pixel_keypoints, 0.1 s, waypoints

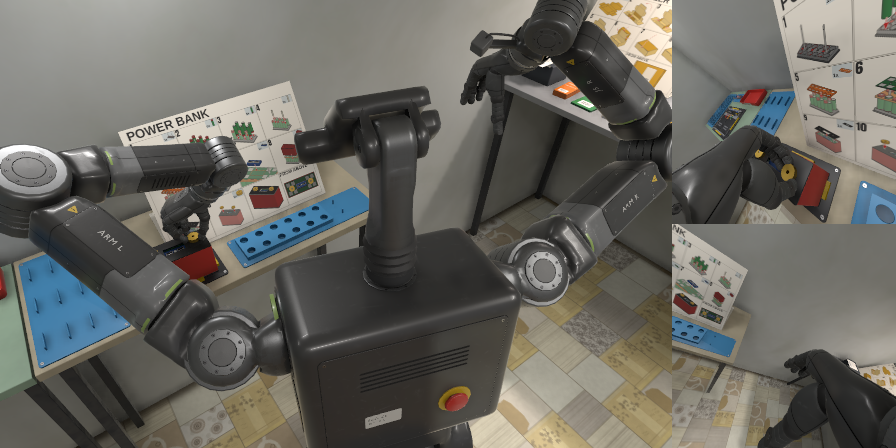R 273 -209 846, 2 74 67, -27 -65 72, 96, tips 15 -12 123, 21 106 124, 4 106 125, -13 107 122, -28 104 102. L -303 22 951, 1 74 67, 100 1 -3, 18, tips 15 -29 124, 24 -62 125, 6 -62 125, -10 -43 56, -22 -42 51. Base. Camera 761, -2 -74 -67

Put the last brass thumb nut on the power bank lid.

R658237500660355500629312500 L342447500361514500352514500t500493499i499503498m500505498r500500500l501500500 B500499500
